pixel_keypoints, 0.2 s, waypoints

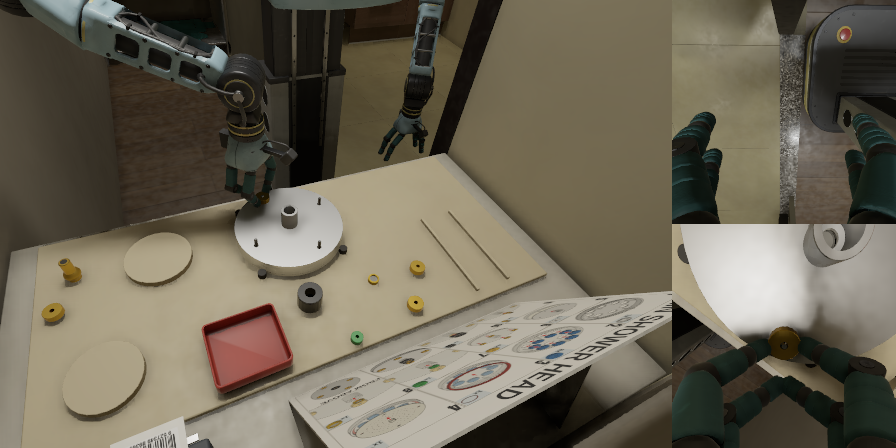R -161 -61 731, -8 69 72, -37 65 -66, 19, tips 18 -17 130, 19 18 131, -19 4 125, -19 -6 126. L 215 -241 1237, -8 68 73, -91 25 -33, 112, tips 19 66 131, 19 -66 131, -19 -66 131, -19 66 131. Base. Camera 1358, 8 -68 -73

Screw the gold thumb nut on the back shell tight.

R411373498421445492413456506t501526486i499459473m500474481r500526481 L572341500 B500500500
